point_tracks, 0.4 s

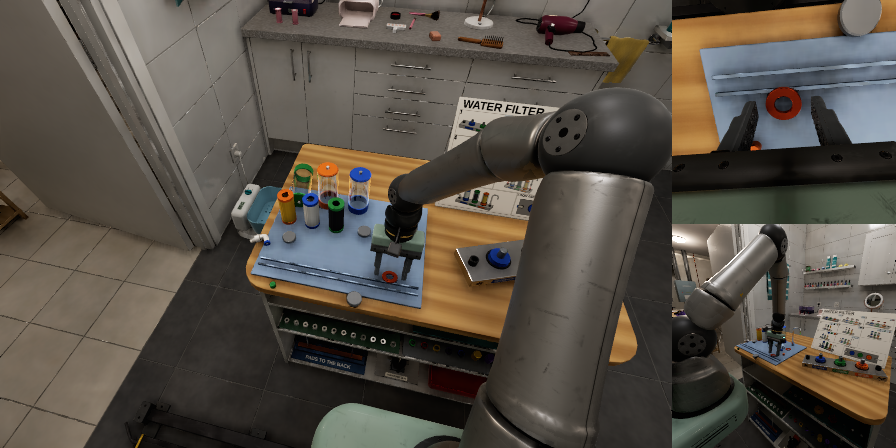R 132 115 793, -5 79 61, -98 -17 14, 54. Base. Camera 713, 0 -64 -77
0: (398.1, 232.1, 0.720)
1: (405.3, 273.6, 0.788)
2: (374.5, 267.8, 0.798)
base: (0.000, 0.000, 0.000)

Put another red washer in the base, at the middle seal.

0: (397.9, 234.1, 0.723)
1: (405.1, 275.2, 0.791)
2: (374.4, 269.4, 0.802)
